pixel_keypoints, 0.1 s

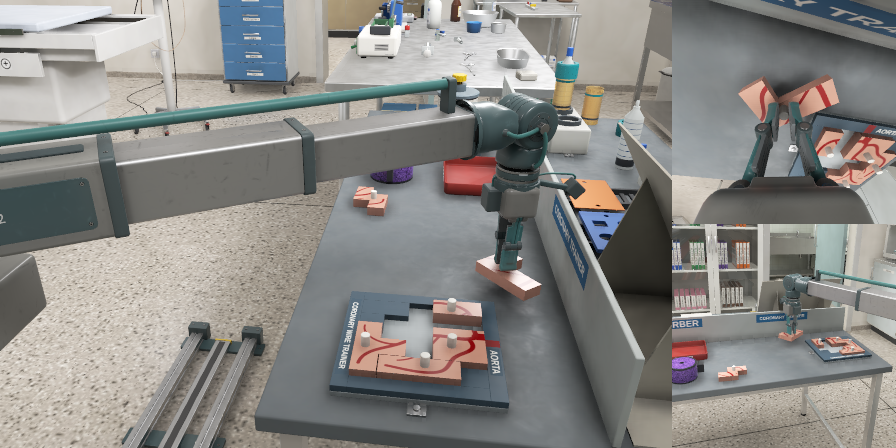R 274 55 958, 1 90 44, 9 44 -89, 12. Base. Camera 537, -1 -90 -44

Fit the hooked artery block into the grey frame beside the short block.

R672426473659528469665537480 B500500500
